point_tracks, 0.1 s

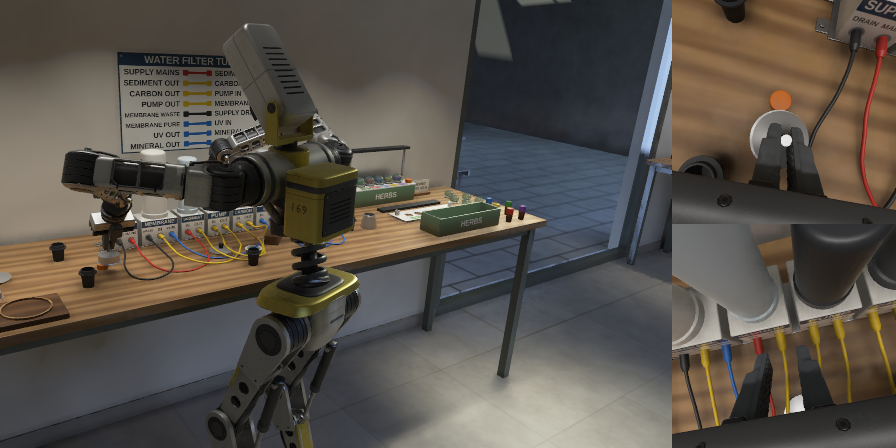R -432 -89 1988, -35 68 64, 80 -13 58, 24. L -659 60 1707, -36 67 64, 80 -13 58, 8. Base. Camera 727, 7 -95 -31
0: (214.8, 170.2, 1.911)
1: (200.8, 197.2, 1.975)
2: (213.1, 195.9, 2.000)
10: (112.3, 215.4, 1.630)
11: (112.4, 243.0, 1.715)
12: (102.6, 244.4, 1.699)
base: (0.000, 0.000, 0.000)

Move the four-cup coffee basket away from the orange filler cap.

0: (214.7, 170.2, 1.911)
1: (200.7, 197.3, 1.975)
2: (213.0, 195.9, 2.000)
10: (128.5, 215.0, 1.642)
11: (127.7, 242.5, 1.728)
12: (118.4, 243.9, 1.712)
